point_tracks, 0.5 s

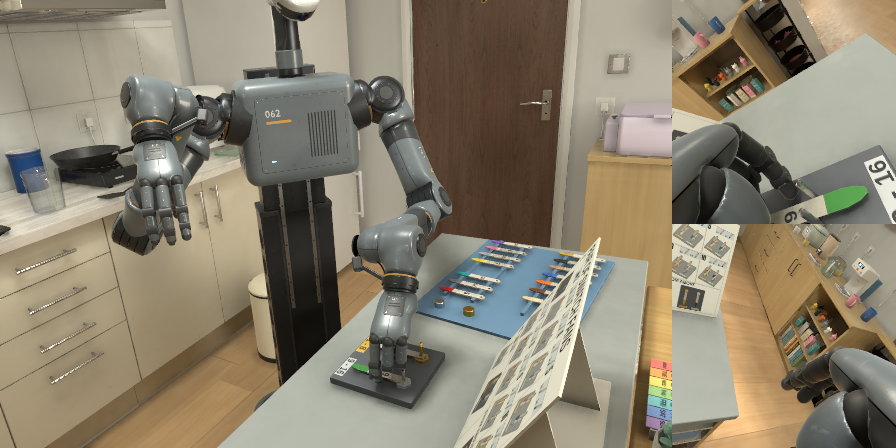R -262 -3 858, 8 93 35, 28 31 -91, 96, tips 17 -13 122, 29 106 123, 6 107 125, -18 107 121. L 87 255 917, 4 94 33, 27 -33 90, 19, tips 17 -20 123, 25 -68 125, 6 -44 74, -13 -40 66. Base. Camera 596, -7 -94 -34
0: (162.7, 149.8, 0.817)
1: (176.5, 210.9, 0.911)
2: (176.9, 232.6, 0.806)
3: (0.017, -0.013, 0.122)
4: (0.029, 0.106, 0.123)
5: (0.006, 0.107, 0.125)
6: (-0.018, 0.107, 0.121)
10: (383.4, 307.0, 0.877)
11: (386.3, 360.9, 0.934)
12: (382.2, 373.8, 0.899)
13: (0.017, -0.020, 0.123)
14: (0.025, -0.068, 0.125)
15: (0.006, -0.044, 0.074)
16: (-0.013, -0.040, 0.066)
base: (0.000, 0.000, 0.000)

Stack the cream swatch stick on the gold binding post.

0: (162.8, 149.6, 0.817)
1: (176.6, 210.7, 0.911)
2: (177.0, 232.4, 0.806)
10: (408.4, 267.2, 0.914)
11: (409.8, 322.4, 0.968)
12: (406.5, 331.8, 0.937)
13: (0.017, -0.025, 0.123)
14: (0.025, -0.067, 0.125)
15: (0.006, -0.044, 0.075)
16: (-0.013, -0.040, 0.067)
